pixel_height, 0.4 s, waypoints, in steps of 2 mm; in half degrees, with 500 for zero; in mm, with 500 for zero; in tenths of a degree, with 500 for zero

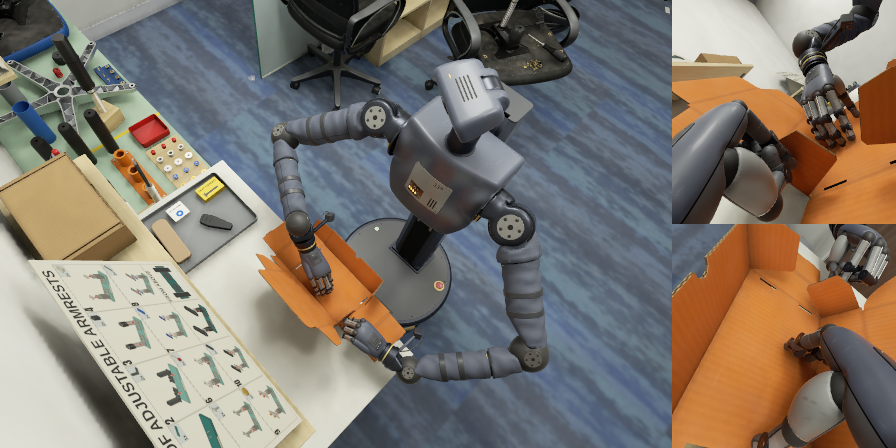R 41 1260 457, 0 100 -2, 56 -2 -83, 96, tips 16 -9 122, 21 105 125, 4 106 125, -13 107 122, -28 105 102. L 123 1217 295, -61 65 45, 52 76 -39, 0, tips 21 -44 80, 18 -46 124, 6 -43 74, -10 -40 66, -22 -39 60. Base. Camera 2015, 7 89 45, 100 -7 0

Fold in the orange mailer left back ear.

R318273374503500501499t499501500i500501500m500498501r500500500l499500500 L334312395501491501500t500499500i499497501m499500500r500499501l500500500 B500500500
